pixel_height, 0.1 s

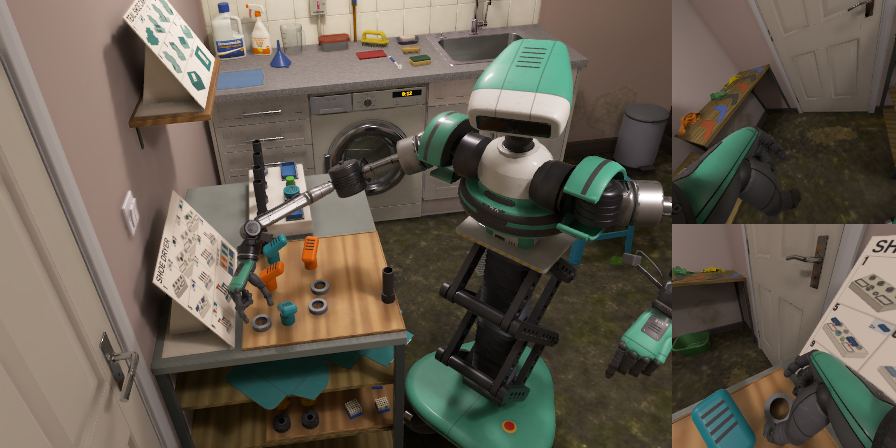R -272 1052 1083, 41 83 -38, -68 0 -73, 47, tips 15 5 124, 15 89 125, 6 44 74, -10 40 66, -21 39 60. L 501 887 725, -15 98 14, 69 0 72, 29, tips 15 -16 125, 15 -77 126, 7 -44 74, -10 -41 66, -21 -39 59. Base. Camera 1118, -3 58 81, 100 6 0

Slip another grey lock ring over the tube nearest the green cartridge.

R257313054501497501501t500500500i500501500m500500500r500500500l500500500 L616362231500500500501t500500500m500500500r500500500l500500499 B500500500
